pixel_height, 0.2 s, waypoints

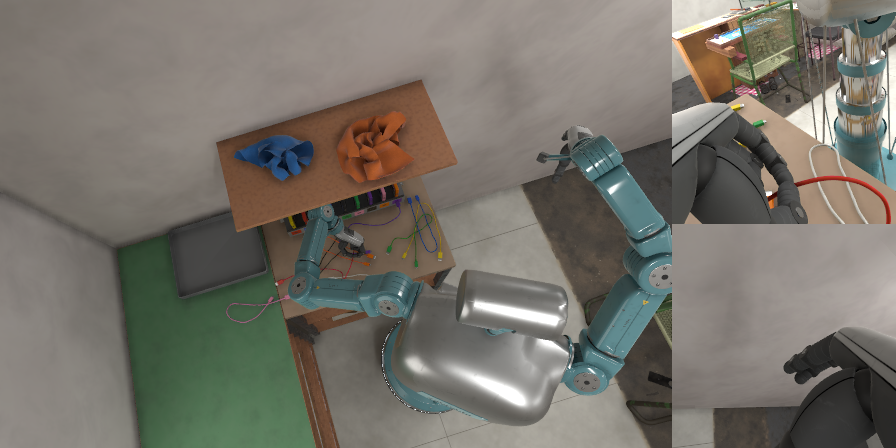R 458 999 501, 0 100 0, 39 0 92, 96, tips 15 -12 123, 21 106 124, 4 106 125. L -78 1545 412, -3 88 -47, -100 -1 4, 0, tips 19 -39 107, 20 -51 108, 7 -45 63. Base. Camera 1653, -9 94 33, 100 9 0

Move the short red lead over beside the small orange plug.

R561157654 L364258100499533500500t500491495i501508495m500500500 B500500500
